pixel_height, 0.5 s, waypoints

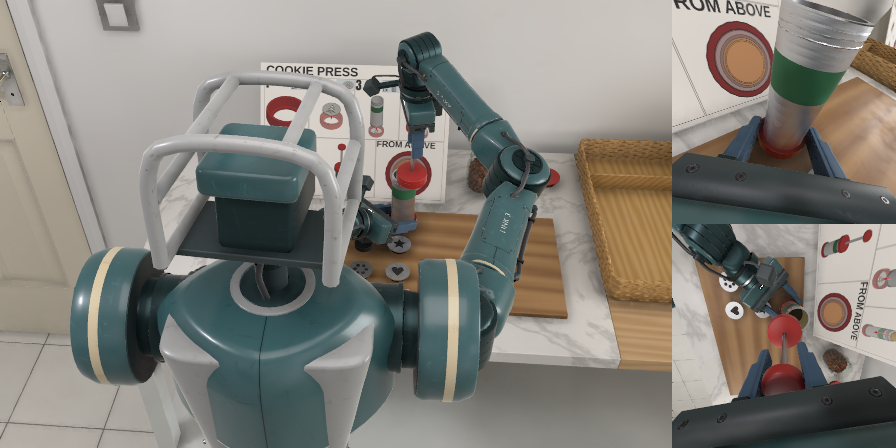R 133 883 1186, 2 100 7, -10 -7 99, 35. L 113 1099 1217, 69 43 58, 64 0 -77, 59. Base. Camera 1133, -2 68 74, 100 2 0

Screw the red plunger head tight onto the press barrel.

R409147240521500503490 L399216034500500500490 B500500500
